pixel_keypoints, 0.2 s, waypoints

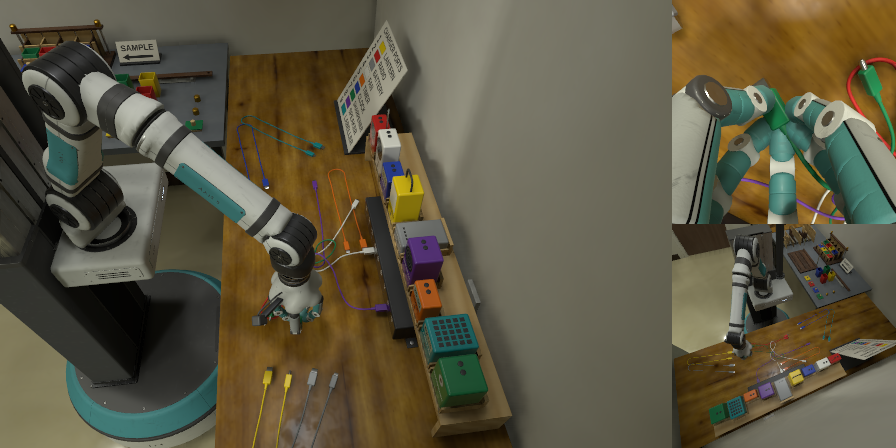R -77 188 927, -1 65 76, 3 -76 65, 10, tips 0 -24 147, 13 -3 150, 5 5 146, -5 5 146, -13 -3 149. Base. Camera 906, 1 -63 -78

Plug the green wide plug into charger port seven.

R459587501462642504463627499t500518490i470509479m485482484r514483484l529508479
